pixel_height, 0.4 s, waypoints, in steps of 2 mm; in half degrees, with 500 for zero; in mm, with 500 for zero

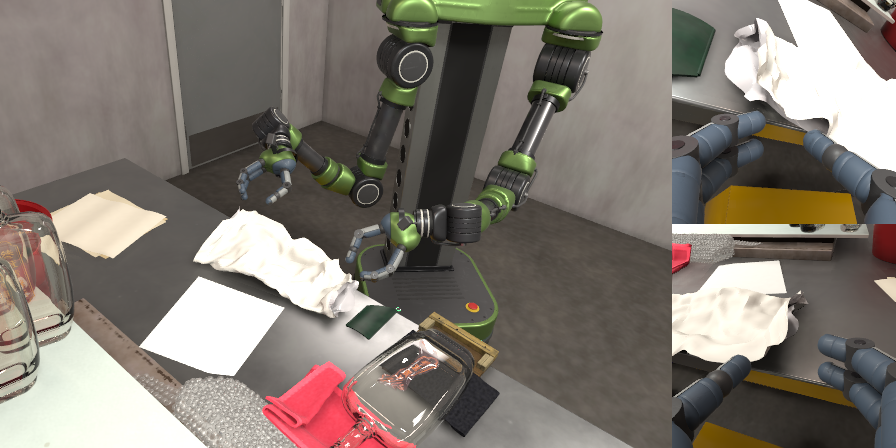R -140 575 979, -33 36 -87, -94 -3 34, 50, tips 0 -34 145, 12 33 146, -12 33 146. L 93 614 789, -74 50 -46, -67 -41 63, 28, tips 0 23 145, 12 -22 147, -12 -22 146. Camera 1403, 4 55 84, 100 -7 0

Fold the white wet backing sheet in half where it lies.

R256194414500500500501t500499500i500500500m500501500 L360264395485512491499t500500500i500500500m500500501
